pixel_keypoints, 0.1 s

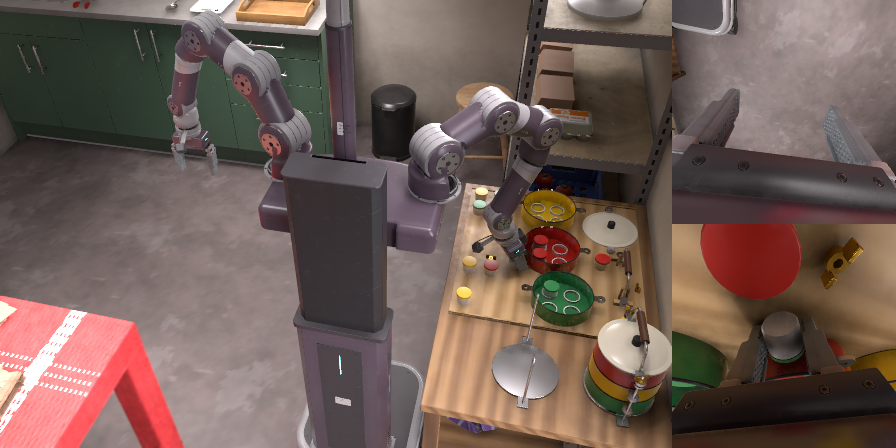R 536 109 1890, 44 58 68, -28 -63 72, 41. L -411 -168 1915, 5 75 66, -96 -14 23, 94. Base. Camera 1396, -5 -74 -67

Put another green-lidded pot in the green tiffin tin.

R669517498685561500676544496 L354364500 B500500500
